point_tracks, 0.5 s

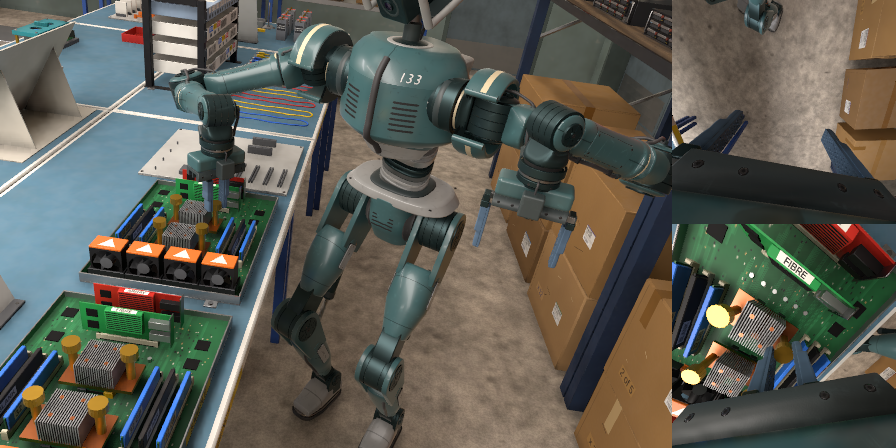R -257 -44 1223, -12 85 50, 74 -26 62, 24. L 288 39 919, -12 85 51, 93 27 -24, 110. Base. Camera 679, 12 -86 -50
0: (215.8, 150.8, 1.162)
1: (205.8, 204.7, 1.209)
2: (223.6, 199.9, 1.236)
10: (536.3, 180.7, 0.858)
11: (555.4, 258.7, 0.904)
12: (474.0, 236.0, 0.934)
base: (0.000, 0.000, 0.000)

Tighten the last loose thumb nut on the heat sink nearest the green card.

0: (216.2, 148.4, 1.160)
1: (203.0, 203.4, 1.203)
2: (227.0, 197.0, 1.239)
10: (536.2, 180.7, 0.859)
11: (555.3, 258.7, 0.904)
12: (473.9, 236.1, 0.935)
